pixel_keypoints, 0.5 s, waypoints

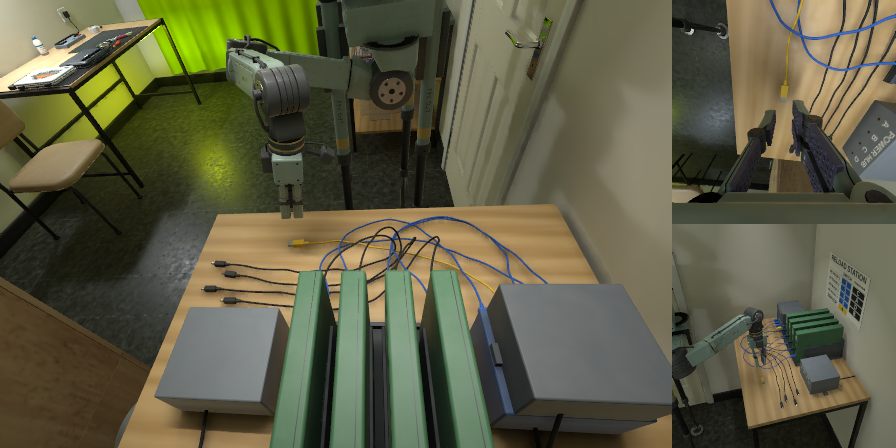R -93 -38 670, -4 68 73, 10 73 -67, 21. Camera 592, -11 -66 -74

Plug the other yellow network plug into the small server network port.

R464467626467512610465532615
